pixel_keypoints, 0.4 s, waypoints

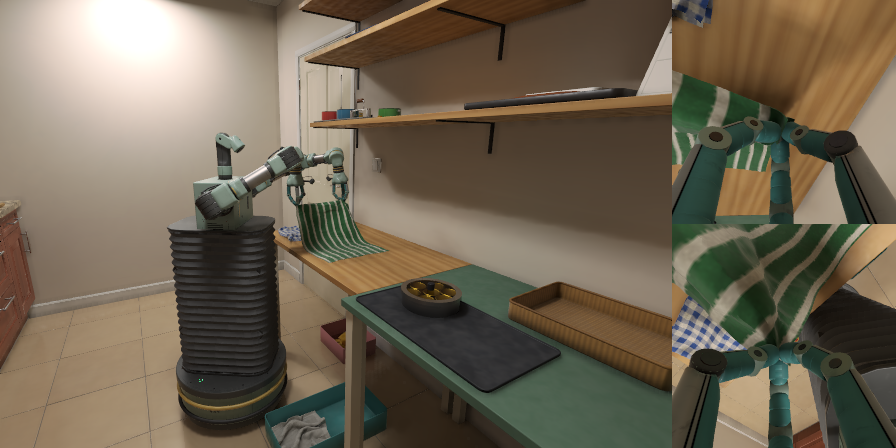R -207 -110 1803, 0 97 24, -69 17 -70, 3, tips 0 -13 142, 7 -1 145, -8 -2 145. L 38 -141 1942, 15 95 27, 23 -30 93, 3, tips 0 6 146, 10 -6 141, -7 -8 146. Base. Camera 546, 1 -97 -24

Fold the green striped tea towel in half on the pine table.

R458431504461464507456466501t500513493i471489478m528490478 L502427503505457507504460500t500478485i484510489m528521476 B500500500
